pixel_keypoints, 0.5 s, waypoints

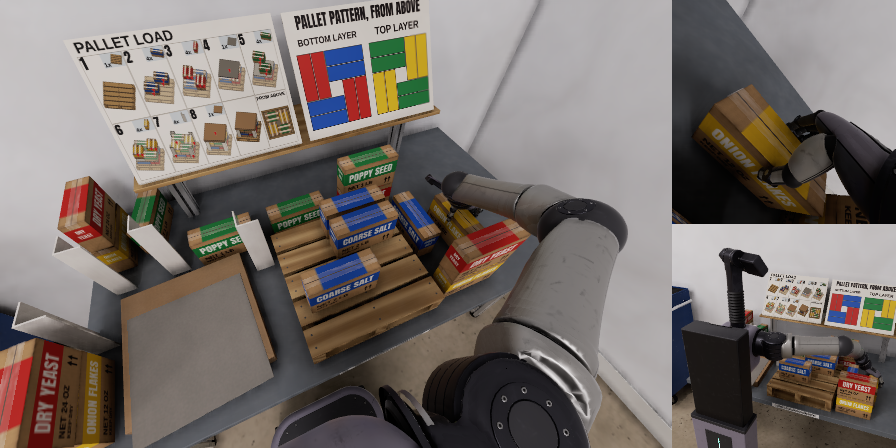R 368 -27 811, -1 59 81, 91 -33 25, 50, tips 13 8 104, 17 71 105, 3 71 105, -11 71 102. Base. Head -23 53. Camera 730, 0 -60 -80

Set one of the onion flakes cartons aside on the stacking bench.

R636444500612490502627481499t500498500i500501500m500501500r500501500 B500500500
